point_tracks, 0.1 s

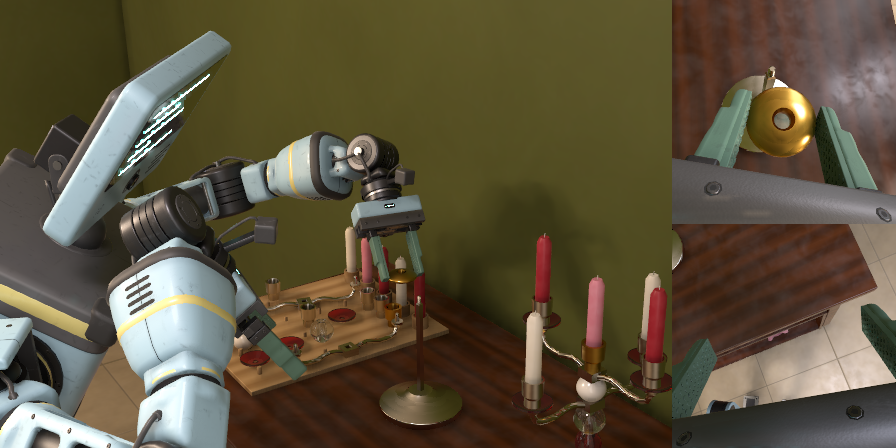R -68 142 1213, 57 67 48, 34 33 -88, 110. L 107 77 1682, 21 92 -32, -96 14 -24, 49. Base. Camera 928, -4 -93 -37
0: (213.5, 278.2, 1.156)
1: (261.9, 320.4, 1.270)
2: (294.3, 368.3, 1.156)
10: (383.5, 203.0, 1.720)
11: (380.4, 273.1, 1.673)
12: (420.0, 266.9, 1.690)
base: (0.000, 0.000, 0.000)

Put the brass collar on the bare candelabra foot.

0: (213.4, 278.2, 1.156)
1: (261.8, 320.5, 1.270)
2: (294.2, 368.3, 1.156)
10: (385.7, 204.0, 1.715)
11: (384.4, 274.1, 1.669)
12: (420.6, 268.3, 1.684)
